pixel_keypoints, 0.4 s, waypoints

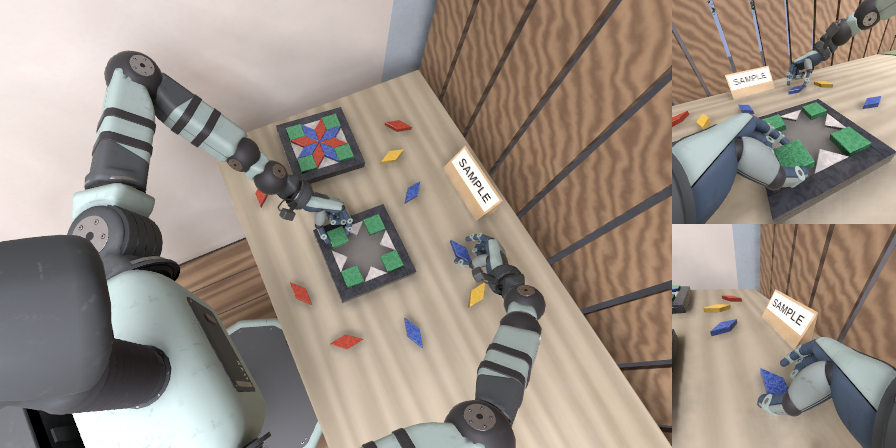R 292 59 921, -55 -2 83, 52 -79 32, 31, tips 13 9 104, 13 69 105, 5 36 62, -8 34 55. L 5 24 917, 26 85 47, -92 36 -14, 23, tips 14 -13 105, 13 -60 105, 5 -38 52, -9 -36 47. Base. Camera 906, 0 -37 -93

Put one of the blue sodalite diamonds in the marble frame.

R673546510622550511629527508t500507500i500493500m500500499r500500500 L487445502495519504506512501t501487498i501511498m500500500r500500500 B500500500
